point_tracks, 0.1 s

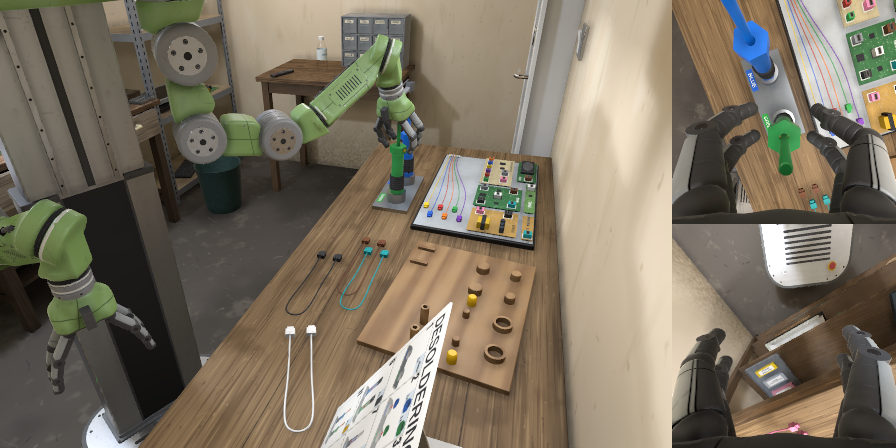R -398 227 783, 3 86 51, 78 -34 53, 126, tips 18 -74 147, 18 74 147, -18 74 147, -18 -74 147. L 175 -219 1231, 26 67 70, 75 32 -58, 58, tips 19 37 147, 18 -37 147, -18 -37 147, -18 37 147. Base. Camera 1427, -3 -86 -51
0: (80.0, 302.1, 0.721)
1: (55.0, 378.5, 0.745)
2: (144.7, 336.0, 0.822)
3: (0.018, -0.074, 0.147)
4: (0.018, 0.074, 0.147)
5: (-0.018, 0.074, 0.147)
6: (-0.018, -0.074, 0.147)
10: (392.9, 103.2, 1.147)
11: (412.8, 144.5, 1.208)
12: (388.4, 138.2, 1.253)
13: (0.019, 0.037, 0.147)
14: (0.018, -0.037, 0.147)
15: (-0.018, -0.037, 0.147)
16: (-0.018, 0.037, 0.147)
base: (0.000, 0.000, 0.000)

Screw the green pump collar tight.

0: (79.9, 302.2, 0.721)
1: (54.9, 378.5, 0.744)
2: (144.6, 336.0, 0.822)
10: (393.6, 102.8, 1.148)
11: (412.3, 144.8, 1.208)
12: (388.4, 138.6, 1.252)
13: (0.019, 0.035, 0.147)
14: (0.018, -0.035, 0.147)
15: (-0.018, -0.035, 0.147)
16: (-0.018, 0.035, 0.147)
